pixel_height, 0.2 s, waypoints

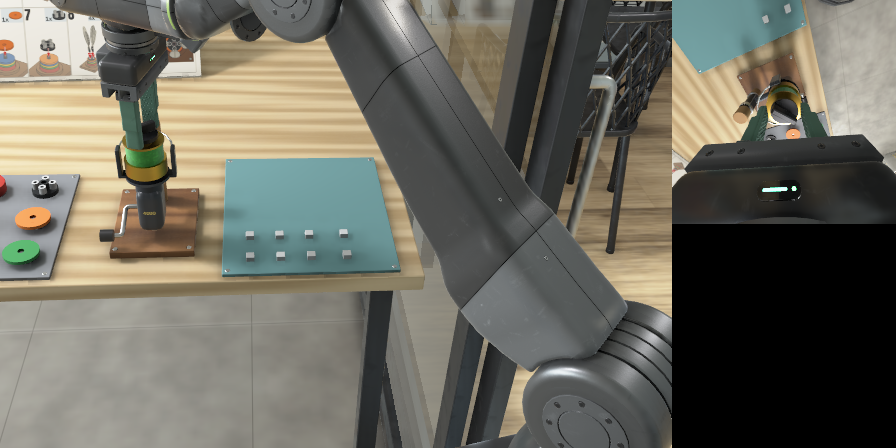R -236 552 933, 0 100 0, -18 0 -98, 47. Base. Camera 734, 3 60 80, 100 -4 0

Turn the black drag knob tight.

R142128182500446500500 B500500500
